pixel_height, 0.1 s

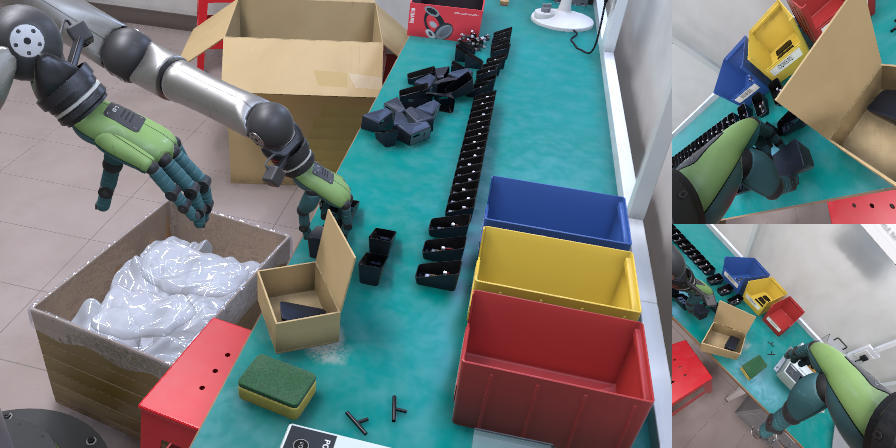R -195 455 687, 0 100 0, 100 0 -3, 96, tips 15 -12 123, 21 106 124, 4 106 125, -13 107 122, -28 104 102. L 9 704 986, -6 100 6, -100 -7 5, 23, tips 15 -20 124, 15 -72 126, 6 -43 64, -10 -41 58, -21 -40 52. Camera 768, 2 57 82, 100 -4 0

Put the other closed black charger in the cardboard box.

R152204314 L317220098499509501485t501488498i501512498m500499498r500499498l500500500
